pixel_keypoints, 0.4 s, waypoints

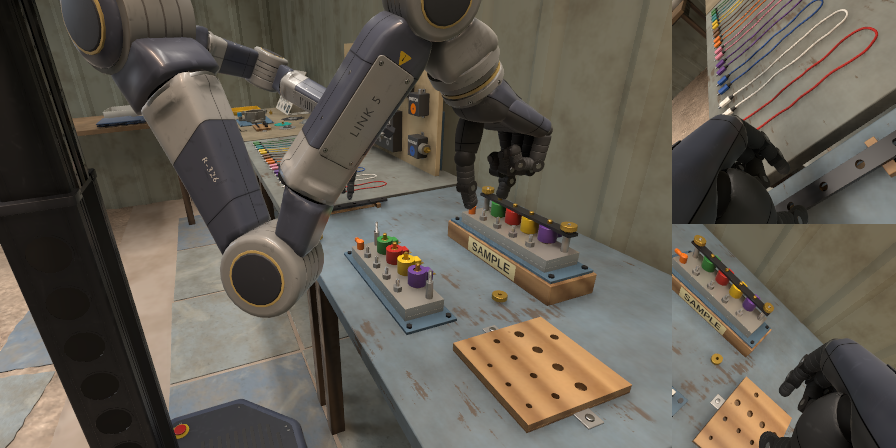R 181 -38 483, 5 91 41, 88 -24 42, 23, tips 15 21 124, 15 73 125, 7 44 74, -10 40 66, -21 39 59. L 28 -88 1094, 5 91 41, 32 37 -87, 19, tips 16 -23 124, 16 -71 125, 6 -43 74, -10 -40 66, -22 -39 59. Base. Camera 425, -5 -91 -41

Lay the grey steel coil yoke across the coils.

R660295500637457502661447498t500500500i500500500m500500499r500500500l500500500 L508405512512472515508466508t499500500i499501500m500500501r500500501l500500501 B500500500
